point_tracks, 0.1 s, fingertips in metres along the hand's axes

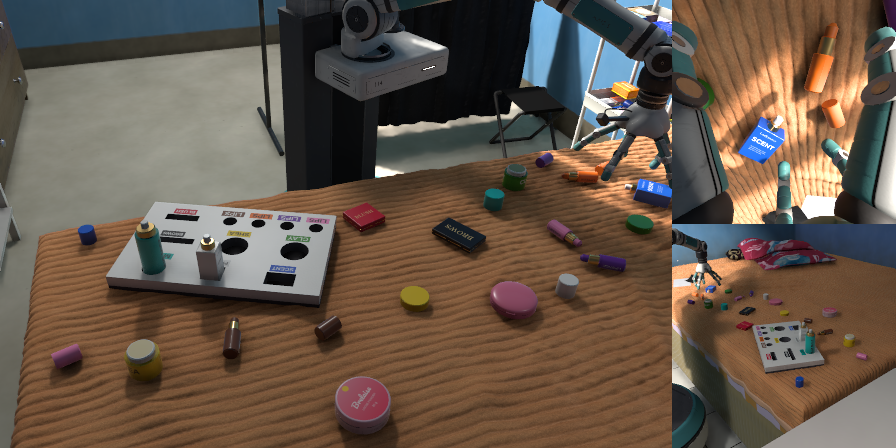R 667 -135 1342, -1 81 59, 74 -39 55, 143, tips 0 -119 127, 110 -36 130, 35 48 147, -35 48 147, -112 -37 129. Base. Camera 1398, 1 -81 -59
0: (644.8, 115.5, 1.272)
1: (610.8, 176.1, 1.298)
2: (644.2, 152.1, 1.387)
3 thumb: (0.000, -0.119, 0.127)
4 index: (0.110, -0.036, 0.130)
5 middle: (0.035, 0.048, 0.147)
6 ring: (-0.035, 0.048, 0.147)
7 little: (-0.112, -0.037, 0.129)
base: (0.000, 0.000, 0.000)

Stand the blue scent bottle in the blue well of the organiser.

0: (644.6, 115.6, 1.272)
1: (610.3, 176.4, 1.298)
2: (644.1, 152.1, 1.388)
4 index: (0.112, -0.036, 0.129)
5 middle: (0.039, 0.053, 0.147)
6 ring: (-0.038, 0.051, 0.147)
7 little: (-0.110, -0.036, 0.131)
